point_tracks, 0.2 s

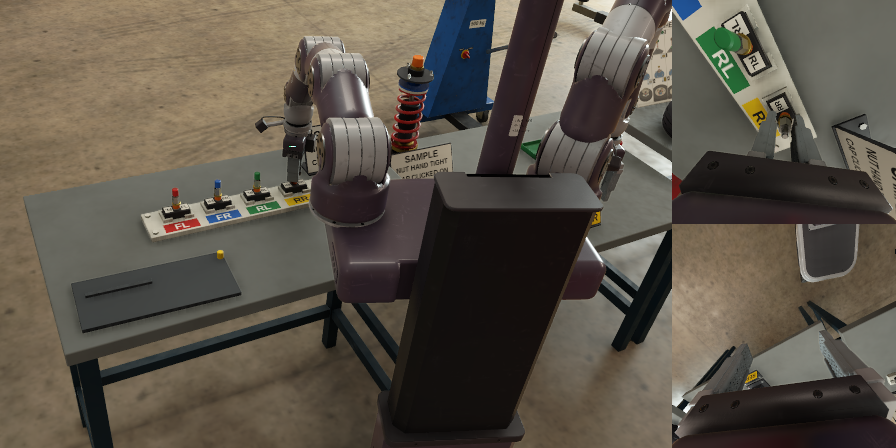R 532 -66 1468, -9 79 60, -99 0 -15, 94. L -106 -128 1720, -9 79 60, 16 -59 79, 24. Base. Camera 1013, 9 -79 -60
0: (598.9, 144.5, 1.396)
1: (605.3, 192.6, 1.476)
2: (556.1, 192.1, 1.459)
10: (296.1, 131.1, 1.648)
11: (295.1, 168.0, 1.737)
12: (291.5, 177.1, 1.703)
base: (0.000, 0.000, 0.000)

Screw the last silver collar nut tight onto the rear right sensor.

0: (599.0, 144.5, 1.396)
1: (605.4, 192.6, 1.477)
2: (556.1, 192.2, 1.460)
10: (296.2, 131.1, 1.648)
11: (291.0, 167.9, 1.736)
12: (296.0, 177.2, 1.704)
